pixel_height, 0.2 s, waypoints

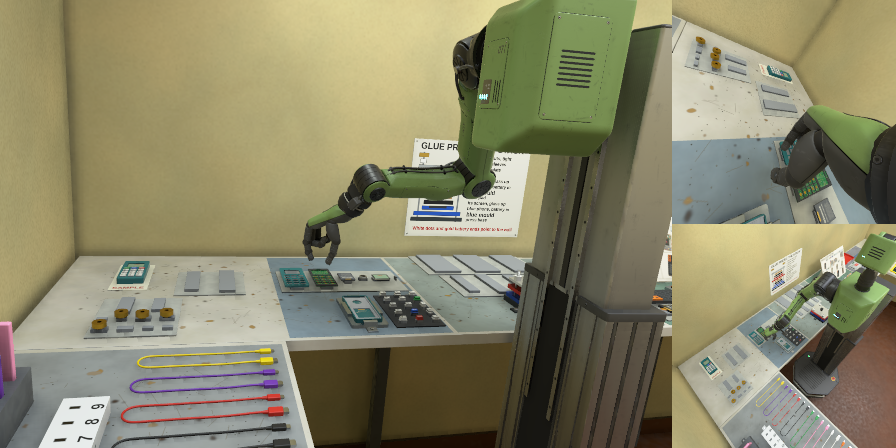R -13 360 1163, -2 100 0, -90 -2 43, 18, tips 15 23 124, 15 70 126, 6 43 74, -10 40 66. Base. Camera 478, 2 23 97, 100 -7 0

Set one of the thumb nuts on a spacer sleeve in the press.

R319256119500500500501t500500500i500500500m500500500r500500500 B541501526
